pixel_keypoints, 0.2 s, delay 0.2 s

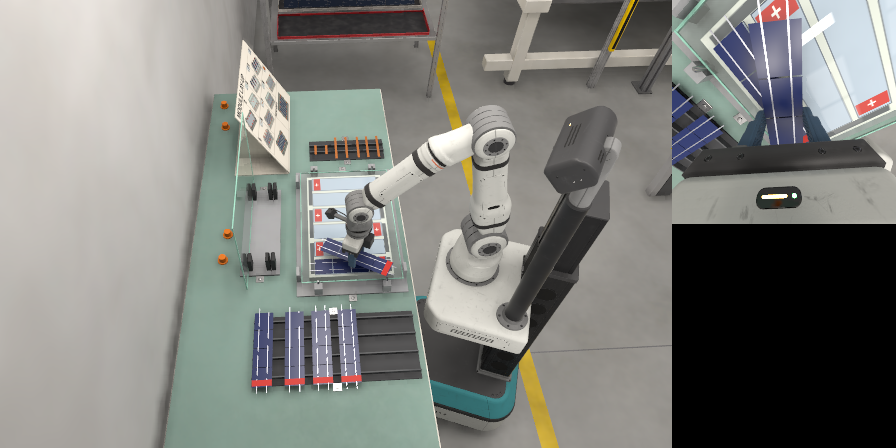R 60 93 1510, 0 62 79, 43 -71 56, 51. Base. Camera 1322, 0 -61 -79

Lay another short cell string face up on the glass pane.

R515477533512526532515502530 B500500500
